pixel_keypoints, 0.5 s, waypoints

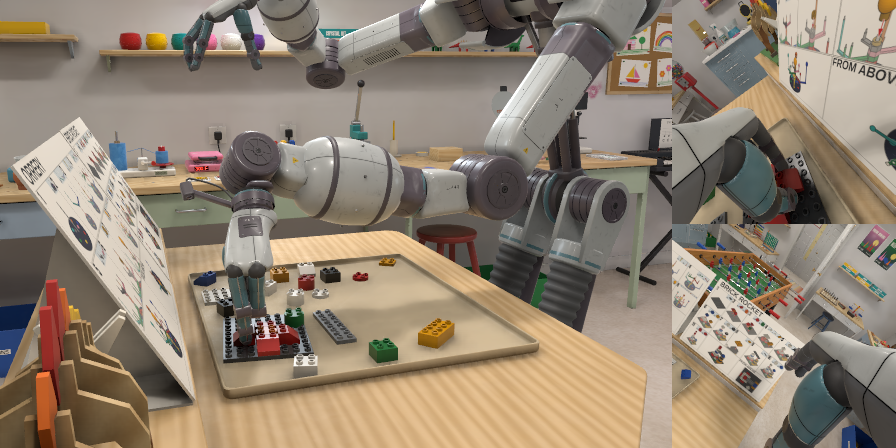R -246 -361 1435, 1 98 22, -90 10 -42, 119, tips 21 -14 152, 30 130 154, 6 130 155. L -132 148 937, 0 98 21, -21 -20 96, 13, tips 21 -34 153, 23 -79 155, 9 -56 79. Camera 390, -1 -98 -22

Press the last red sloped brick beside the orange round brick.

R387176500419260500359259500t500500500i500500500m500500500 L407527499409643493409650506t503476493i504525492m500500500
